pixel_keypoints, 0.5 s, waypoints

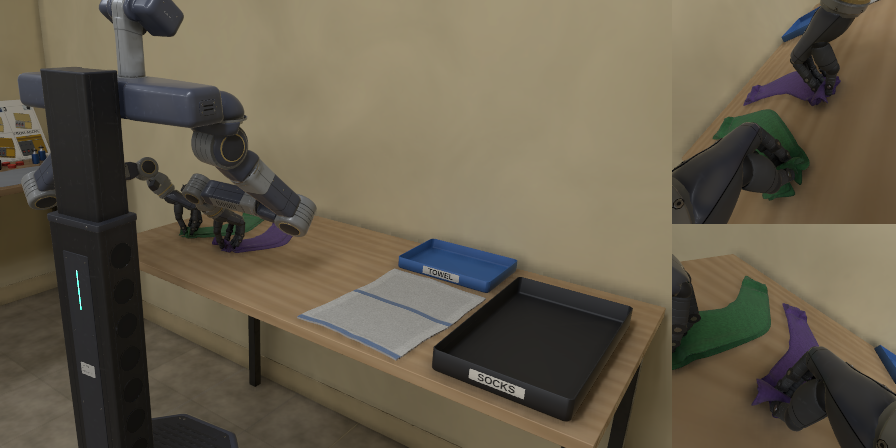R -331 58 1831, -7 91 41, 69 -25 68, 4, tips 15 26 124, 21 45 124, 4 46 124, -12 46 121, -28 49 109. L -473 22 1922, 4 97 23, -97 9 -21, 1, tips 14 -38 125, 22 -54 126, 4 -54 124, -13 -48 121, -28 -50 109. Base. Camera 661, 3 -95 -32

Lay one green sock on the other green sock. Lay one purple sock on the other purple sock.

R394475502392529504396527501t501519495i499493497m500497499r500502500l500500500 L352455502354510503358509501t503478492i499511496m500502499r500501501l500501500 B500500500
